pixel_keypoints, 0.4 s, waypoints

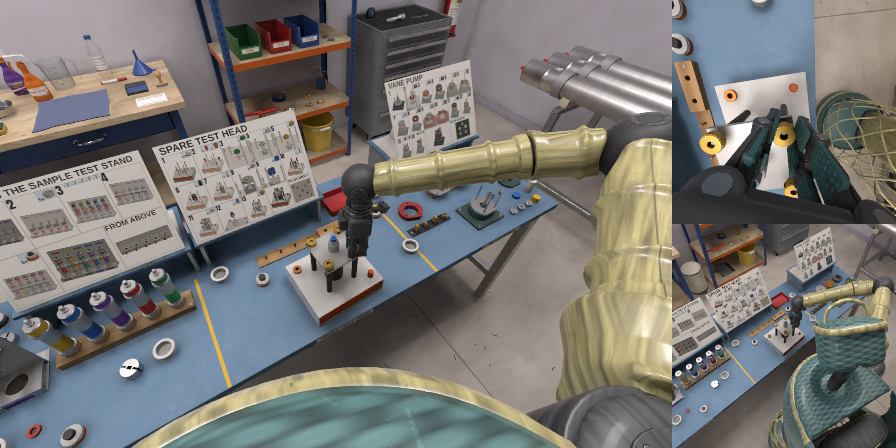R 56 64 862, 1 67 74, 14 74 -66, 22. Head -16 48. Camera 894, 0 -67 -74

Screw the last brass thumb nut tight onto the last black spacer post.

R521490502517522506521545497 E502500
